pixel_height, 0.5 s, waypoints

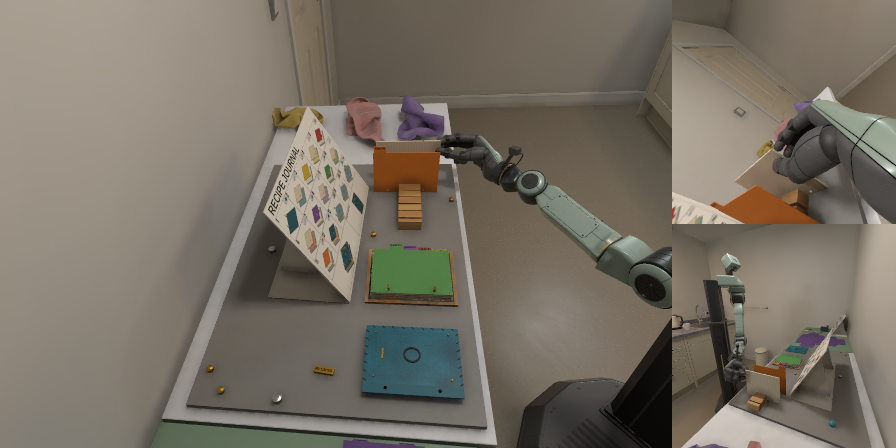R 238 693 1053, -97 1 25, 25 0 97, 10, tips 19 42 149, 31 71 150, 8 71 150, -13 48 79. Base. Camera 817, -6 67 74, 100 8 0

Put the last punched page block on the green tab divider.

R441147123500500500491t500505500i500495500m500495500r500500500 B500500500
